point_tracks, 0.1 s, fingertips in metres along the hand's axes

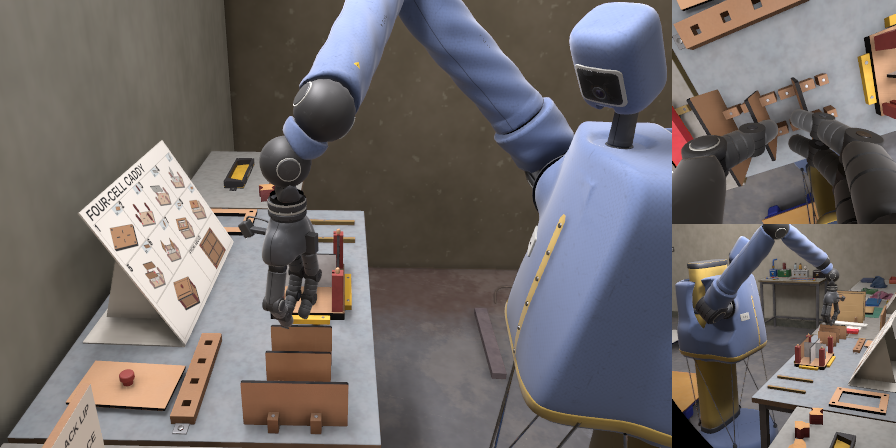R -75 145 945, 0 90 43, 41 -39 82, 12, tips 0 -18 177, 15 16 178, -15 16 178. Base. Camera 671, 1 -91 -42
0: (287.9, 246.4, 0.893)
1: (285.8, 314.5, 0.932)
2: (295.0, 304.5, 0.958)
3 thumb: (0.000, -0.018, 0.177)
4 index: (0.015, 0.016, 0.178)
5 middle: (-0.015, 0.016, 0.178)
base: (0.000, 0.000, 0.000)

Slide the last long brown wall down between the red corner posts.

0: (277.8, 264.3, 0.850)
1: (276.7, 335.9, 0.886)
2: (283.4, 324.2, 0.915)
3 thumb: (0.000, -0.019, 0.177)
4 index: (0.015, 0.017, 0.178)
5 middle: (-0.015, 0.016, 0.177)
